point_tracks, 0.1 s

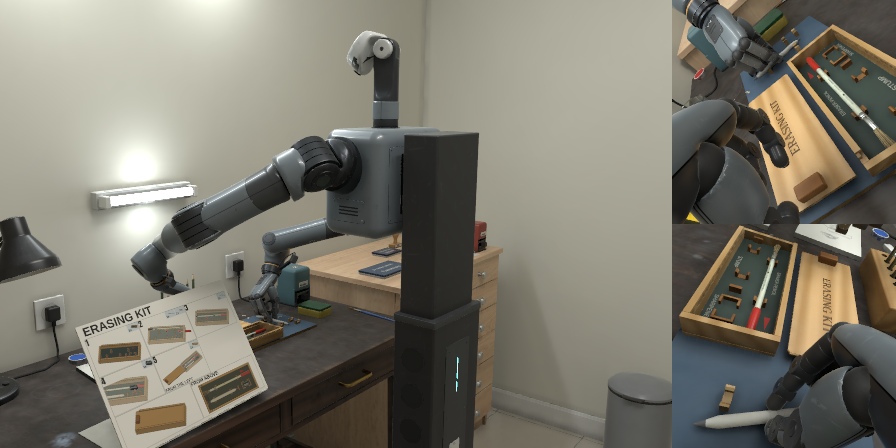R -202 290 2054, 30 95 2, -77 26 -59, 0, tips 16 36 123, 24 56 125, 6 44 70, -13 40 62. L -419 278 1851, 0 98 17, -62 14 -78, 16, tips 17 -24 108, 26 -69 109, 6 -43 75, -13 -40 67. Base. Camera 696, 0 -98 -19
0: (258.3, 279.5, 2.051)
1: (272.6, 315.3, 2.060)
2: (267.3, 317.4, 2.048)
3: (0.016, 0.036, 0.123)
4: (0.024, 0.056, 0.125)
5: (0.006, 0.044, 0.070)
6: (-0.013, 0.040, 0.062)
10: (183.4, 280.8, 1.830)
11: (180.0, 324.0, 1.837)
12: (190.2, 320.7, 1.865)
13: (0.017, -0.024, 0.108)
14: (0.026, -0.069, 0.109)
15: (0.006, -0.043, 0.075)
16: (-0.013, -0.040, 0.067)
base: (0.000, 0.000, 0.000)

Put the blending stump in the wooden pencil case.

0: (258.2, 279.0, 2.051)
1: (272.5, 314.7, 2.060)
2: (267.2, 316.9, 2.048)
3: (0.017, 0.040, 0.122)
4: (0.023, 0.051, 0.124)
5: (0.006, 0.044, 0.068)
6: (-0.013, 0.041, 0.061)
10: (183.4, 280.8, 1.830)
11: (180.0, 324.0, 1.837)
12: (190.1, 320.8, 1.865)
13: (0.017, -0.024, 0.109)
15: (0.006, -0.044, 0.075)
